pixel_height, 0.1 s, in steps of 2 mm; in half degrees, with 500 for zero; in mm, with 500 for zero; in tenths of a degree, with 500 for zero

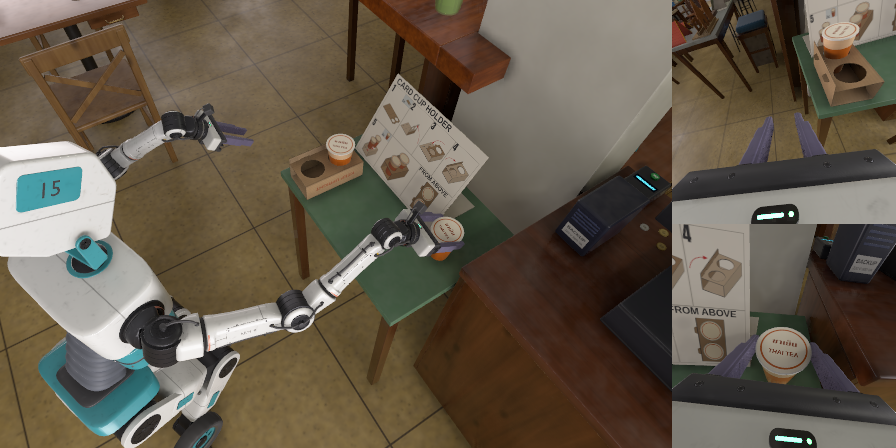R 332 1075 695, 76 53 37, 44 0 -90, 93. L -284 1066 1051, 63 64 45, 51 10 -86, 40. Base. Camera 1952, 1 83 56, 100 -1 0

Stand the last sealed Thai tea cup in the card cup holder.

R449226449500500500490 L244136443 B500500500
